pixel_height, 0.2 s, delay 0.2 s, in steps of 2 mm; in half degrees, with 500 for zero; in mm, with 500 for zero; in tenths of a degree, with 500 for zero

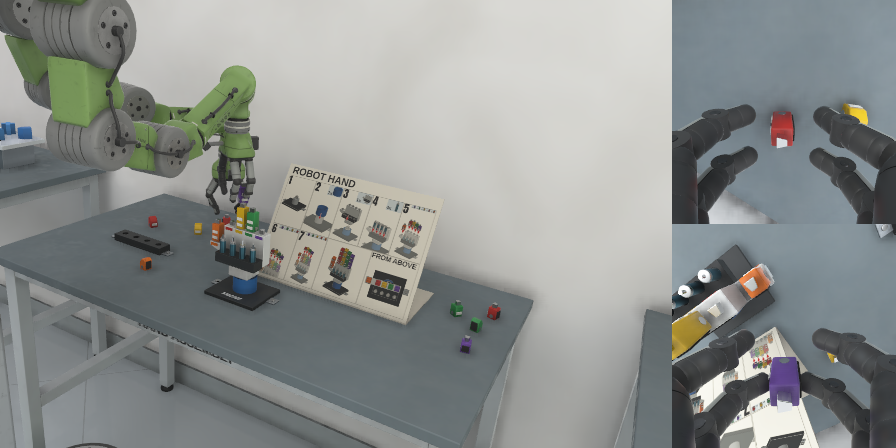R -201 462 1384, 1 100 1, -49 -1 87, 42, tips 19 -29 146, 18 29 147, -18 18 144, -18 -18 145. L -262 599 1642, -1 100 -1, -97 -1 -24, 42, tips 18 29 146, 18 -29 146, -18 -29 146, -18 29 147. Base. Camera 1442, 3 35 94, 100 -9 0

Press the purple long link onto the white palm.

R252187508499585499499i500500500m500481492r500519492 L226207421501500500499i500500500r500500500 B500500500
